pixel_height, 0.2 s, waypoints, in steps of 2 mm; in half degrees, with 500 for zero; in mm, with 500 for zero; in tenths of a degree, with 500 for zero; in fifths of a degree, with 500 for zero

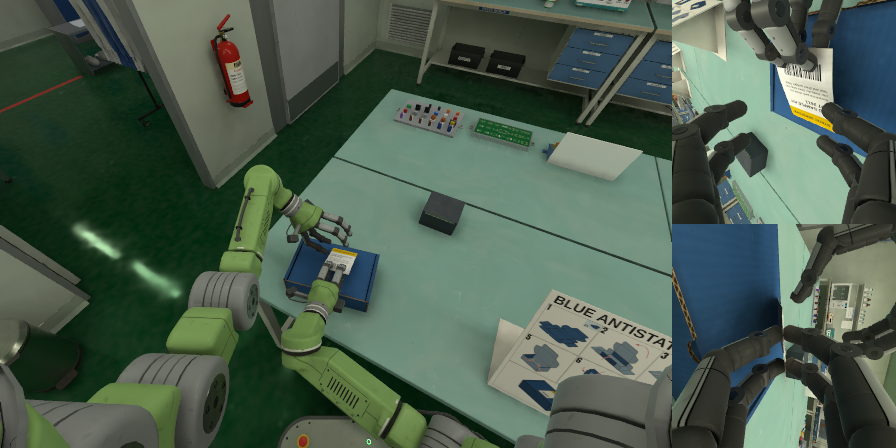R 0 704 393, 27 35 89, 10 -94 34, 0, tips 18 -7 146, 18 6 146, -18 7 147, -18 -6 146. L -1 669 463, 69 69 -20, -67 72 19, 69, tips 18 43 146, 18 -43 146, -18 -42 147, -18 43 147. Base. Head 0 52. Camera 1657, 0 79 62, 100 0 0

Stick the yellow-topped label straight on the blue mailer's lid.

R334273472492500503501t500504499i500496498m500492496r500507497 L340244491499500501501t500500500i500499500m500500500r500500500 B500500500 E501500
